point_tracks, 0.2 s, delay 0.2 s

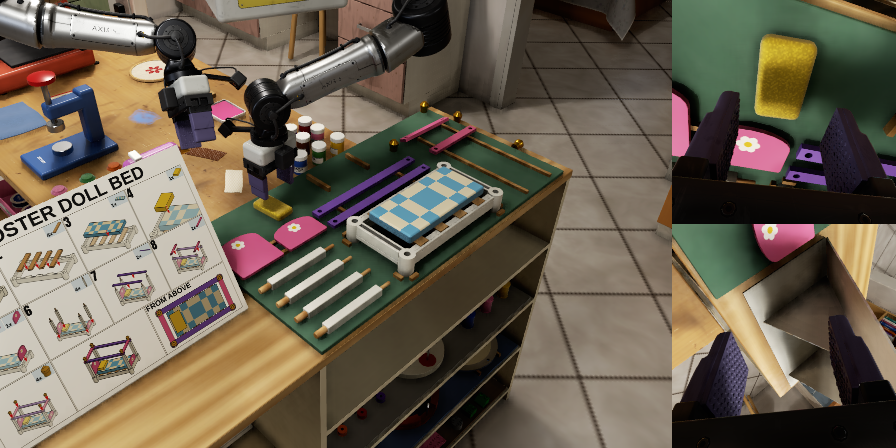R -251 -154 1173, 21 98 5, 54 -7 -84, 60. L -125 -80 1275, 0 78 63, 64 -48 60, 60. Base. Camera 817, 1 -78 -63
0: (181.3, 71.8, 1.167)
1: (188.3, 141.5, 1.206)
2: (204.4, 133.3, 1.139)
10: (267.8, 128.9, 1.200)
11: (285.6, 173.3, 1.299)
12: (257.0, 191.2, 1.251)
base: (0.000, 0.000, 0.000)

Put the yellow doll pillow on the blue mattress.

10: (268.1, 147.4, 1.225)
11: (285.3, 189.5, 1.325)
12: (257.6, 207.8, 1.277)
